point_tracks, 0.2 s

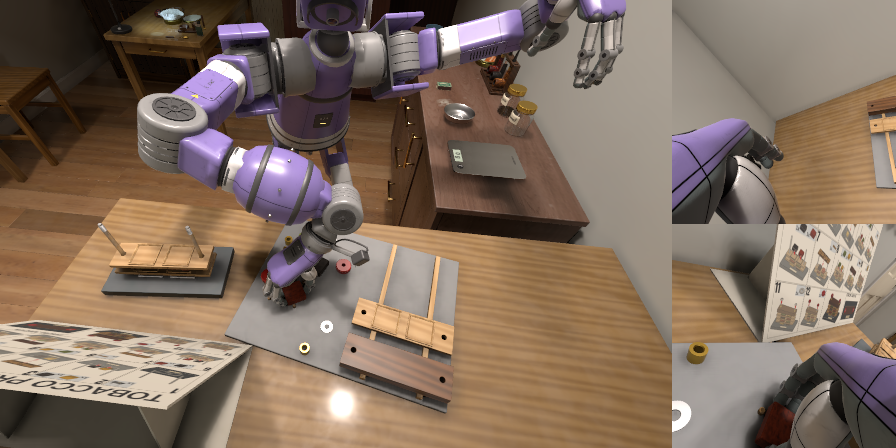R -86 141 651, -4 64 76, -91 29 -29, 38, tips 15 18 125, 24 71 126, 6 71 126, -10 41 66. L 372 -270 539, -4 64 76, -29 -74 61, 96, tips 15 12 123, 21 -106 124, 4 -106 125, -13 -107 122. Base. Camera 1438, 4 -64 -76
0: (288.3, 259.4, 0.559)
1: (305.8, 287.3, 0.659)
2: (278.9, 297.3, 0.642)
3: (0.015, 0.018, 0.125)
4: (0.024, 0.071, 0.126)
5: (0.006, 0.071, 0.126)
6: (-0.010, 0.041, 0.066)
10: (605.0, -25.4, 0.448)
11: (533.1, 48.7, 0.575)
12: (582.5, 78.7, 0.504)
13: (0.015, 0.012, 0.123)
14: (0.021, -0.106, 0.124)
15: (0.004, -0.106, 0.125)
16: (-0.013, -0.107, 0.122)
base: (0.000, 0.000, 0.000)

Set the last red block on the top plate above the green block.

0: (288.1, 257.6, 0.555)
1: (302.2, 287.2, 0.653)
2: (282.2, 294.7, 0.640)
3: (0.015, 0.026, 0.123)
4: (0.024, 0.068, 0.125)
5: (0.006, 0.068, 0.124)
6: (-0.010, 0.041, 0.064)
